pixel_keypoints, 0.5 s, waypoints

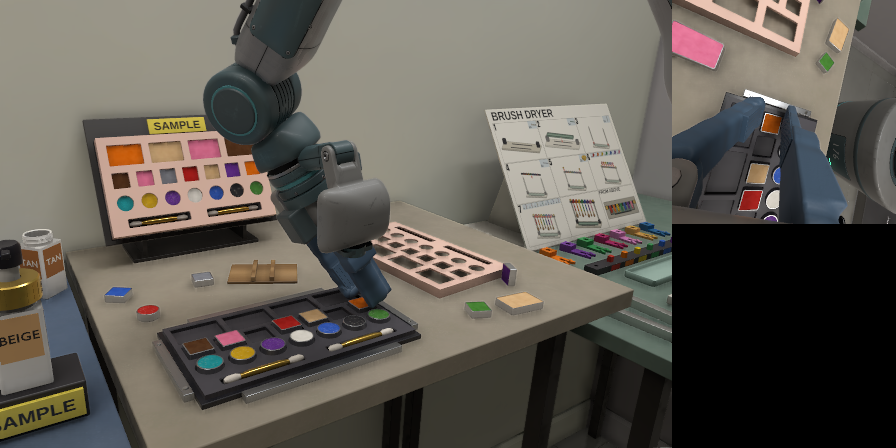R 42 75 617, 50 81 32, 52 2 -85, 25. Base. Camera 291, 2 -95 -31

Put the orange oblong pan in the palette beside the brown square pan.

R484427556517550560545557551
